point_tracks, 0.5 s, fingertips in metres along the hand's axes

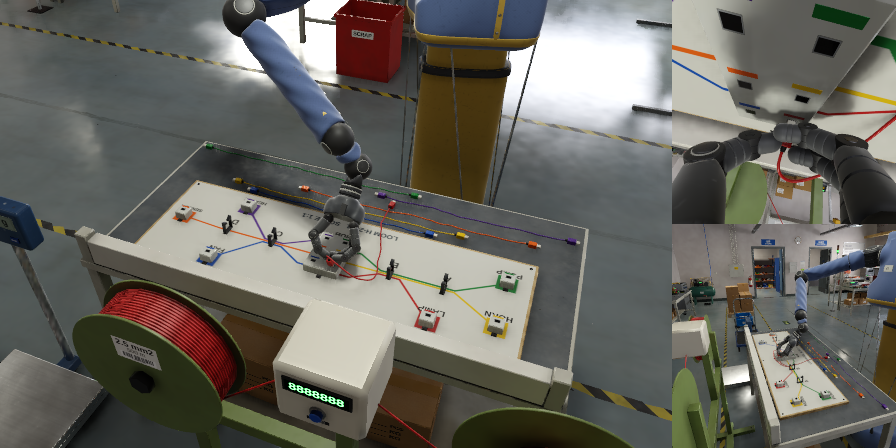R -17 95 1615, -30 95 -4, 95 29 -12, 0, tips 0 -14 161, 15 -2 156, -15 16 162. Base. Camera 1184, 0 -76 -64
0: (341.8, 215.8, 1.620)
1: (325.2, 256.9, 1.616)
2: (332.2, 259.1, 1.614)
3 thumb: (0.000, -0.014, 0.161)
4 index: (0.015, -0.002, 0.156)
5 middle: (-0.015, 0.016, 0.162)
base: (0.000, 0.000, 0.000)

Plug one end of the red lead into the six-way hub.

0: (345.3, 217.0, 1.636)
1: (327.4, 256.8, 1.618)
2: (334.4, 259.3, 1.617)
3 thumb: (0.000, 0.005, 0.149)
4 index: (0.015, -0.009, 0.151)
5 middle: (-0.015, -0.010, 0.145)
base: (0.000, 0.000, -0.001)
